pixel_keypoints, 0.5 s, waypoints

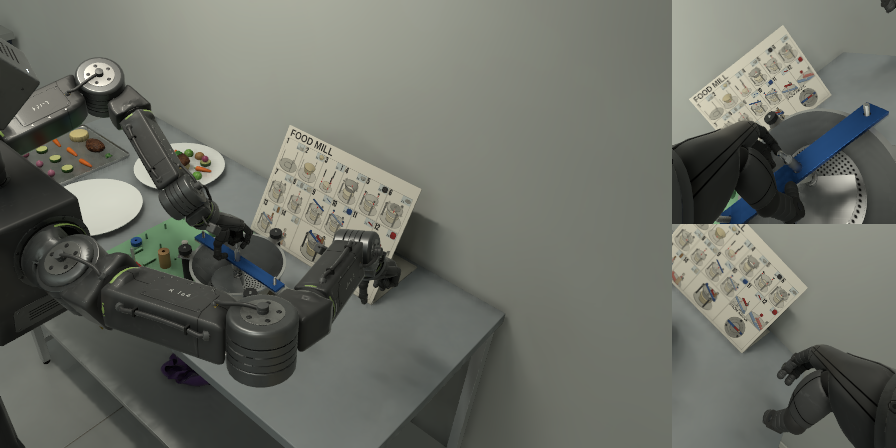R 71 133 1240, -6 79 61, 59 -46 66, 40, tips 13 13 104, 20 65 105, 5 66 105, -8 34 55, -18 33 50. L -219 64 1364, 2 86 52, -66 40 -64, 23, tips 13 -14 91, 13 -63 91, 5 -37 62, -8 -34 54, -18 -34 48. Base. Camera 1063, 5 -80 -60

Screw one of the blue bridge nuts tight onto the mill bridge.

R541529500526612498544586501t500500500i500500500m500500500r500500500l500500500 L391449483392528485404518483t500500500i500499500m500500500r500500502l500500501 B500500500
